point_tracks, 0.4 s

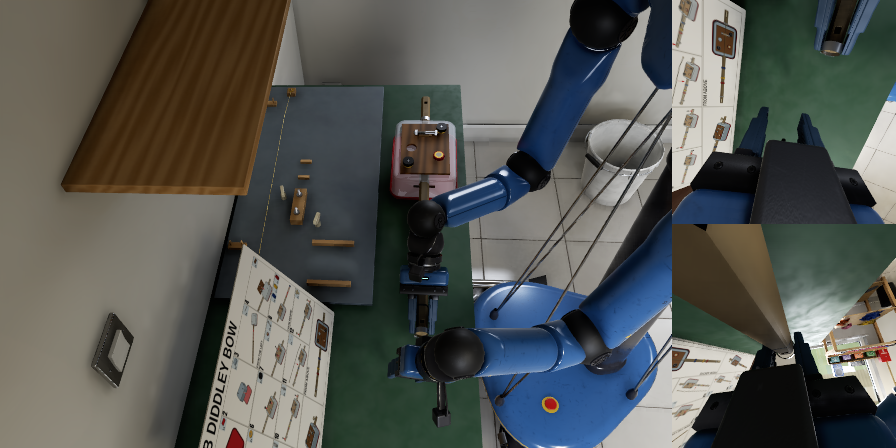R 176 210 1188, -2 99 15, 99 4 -13, 29. L 130 275 1075, -25 36 90, 96 20 19, 44. Base. Camera 1142, -8 -59 -80
0: (423.2, 268.3, 1.169)
1: (408.9, 324.7, 1.191)
2: (432.8, 326.1, 1.184)
10: (431.0, 361.8, 0.967)
11: (421.4, 373.6, 1.081)
12: (389.0, 368.5, 1.069)
base: (0.000, 0.000, 0.000)

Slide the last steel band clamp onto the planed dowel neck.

0: (423.0, 254.0, 1.189)
1: (410.3, 309.8, 1.211)
2: (431.9, 310.9, 1.205)
10: (430.9, 361.7, 0.967)
11: (421.4, 373.6, 1.081)
12: (389.0, 368.4, 1.069)
